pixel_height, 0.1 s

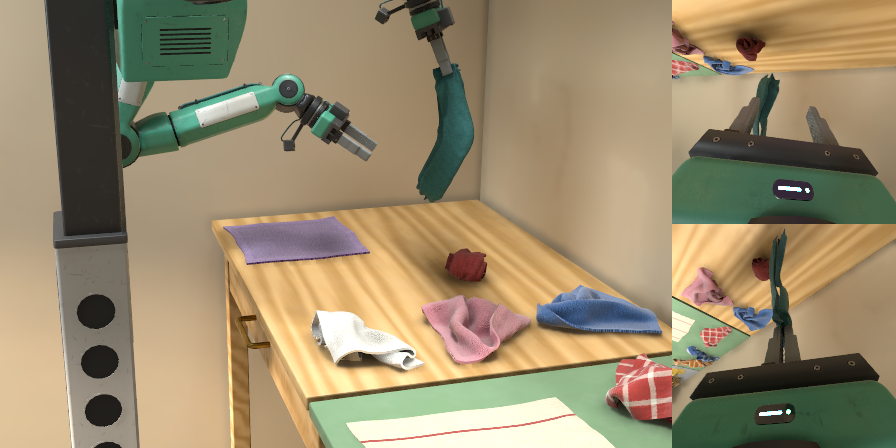R 222 290 1979, 36 93 -11, 26 1 97, 4. L 68 473 2049, 82 55 -13, 19 -5 98, 70. Base. Camera 846, 0 30 95, 100 0 0

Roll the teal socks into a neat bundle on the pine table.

R446067556500500500499 L369149374498503501500 B500500500
